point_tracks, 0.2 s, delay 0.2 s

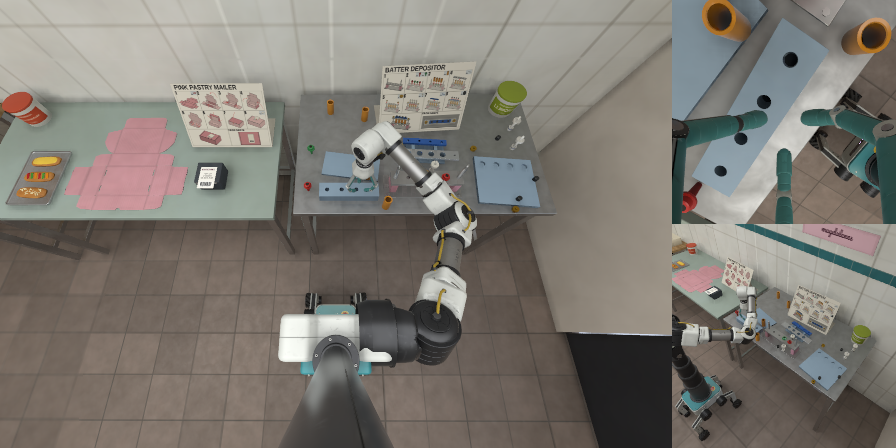R 99 -155 1098, 1 30 96, 5 95 -30, 38, tips 0 -25 200, 22 13 200, -22 13 199. Base. Head 0 69. Camera 1096, 0 -36 -93
0: (361.2, 172.1, 0.983)
1: (358.3, 179.6, 1.107)
2: (359.3, 192.3, 1.089)
3: (0.000, -0.025, 0.200)
4: (0.022, 0.013, 0.200)
5: (-0.022, 0.013, 0.199)
base: (0.000, 0.000, 0.000)
head: (0.000, 1.198)

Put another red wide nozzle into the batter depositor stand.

0: (329.3, 166.8, 1.008)
1: (329.9, 176.6, 1.131)
2: (330.4, 188.5, 1.110)
4: (0.022, 0.012, 0.200)
